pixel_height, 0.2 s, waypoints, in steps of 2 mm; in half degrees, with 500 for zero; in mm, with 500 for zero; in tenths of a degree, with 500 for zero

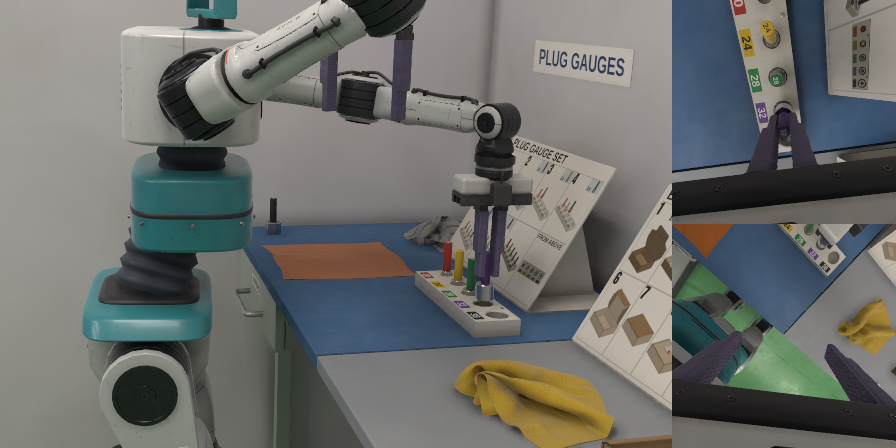R 47 153 1433, 0 100 0, 75 0 -66, 128. L 278 439 1555, 0 100 0, 97 0 24, 15. Base. Camera 1350, 1 23 97, 100 -3 0

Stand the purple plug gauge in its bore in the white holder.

R362107599 L485281444500500500485 B500500500
